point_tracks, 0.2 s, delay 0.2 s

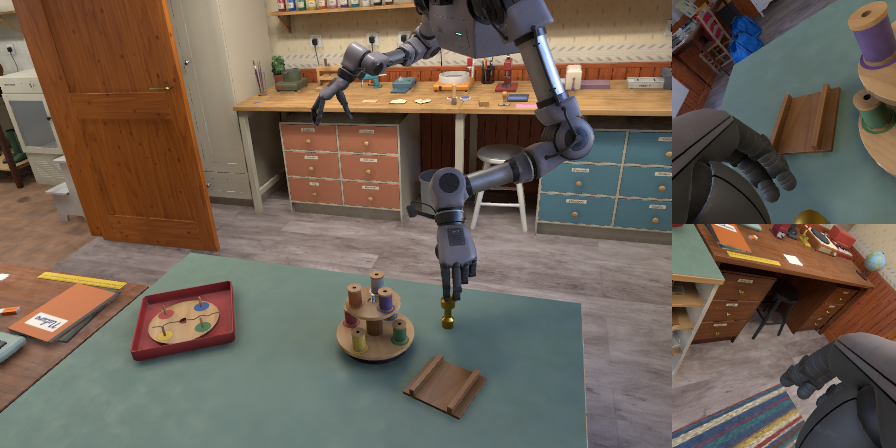R -9 -361 1800, 9 89 45, -97 18 -16, 96, tips 15 -12 123, 26 105 124, 5 106 125, -16 106 122, -40 102 103. L 244 139 1143, 9 89 45, 2 -45 89, 44, tips 15 -18 124, 23 -76 126, 5 -77 126, -11 -40 66, -27 -37 59. Base. Camera 763, -9 -89 -45
0: (328.9, 82.7, 1.746)
1: (348.6, 115.5, 1.809)
2: (315.8, 120.4, 1.791)
3: (0.015, -0.012, 0.123)
4: (0.026, 0.105, 0.124)
5: (0.005, 0.106, 0.125)
6: (-0.016, 0.106, 0.122)
7: (-0.040, 0.102, 0.103)
10: (447.2, 238.8, 1.089)
11: (444.5, 278.9, 1.172)
12: (449.6, 295.3, 1.115)
13: (0.015, -0.018, 0.124)
14: (0.023, -0.076, 0.126)
15: (0.005, -0.077, 0.126)
16: (-0.011, -0.040, 0.066)
17: (-0.027, -0.037, 0.059)
base: (0.000, 0.000, 0.000)

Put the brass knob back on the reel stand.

0: (328.9, 82.7, 1.747)
1: (348.5, 115.5, 1.810)
2: (315.7, 120.4, 1.791)
10: (447.2, 251.7, 1.103)
11: (444.4, 290.0, 1.186)
12: (449.7, 307.7, 1.127)
13: (0.015, -0.016, 0.124)
14: (0.023, -0.078, 0.125)
15: (0.005, -0.078, 0.126)
16: (-0.012, -0.040, 0.065)
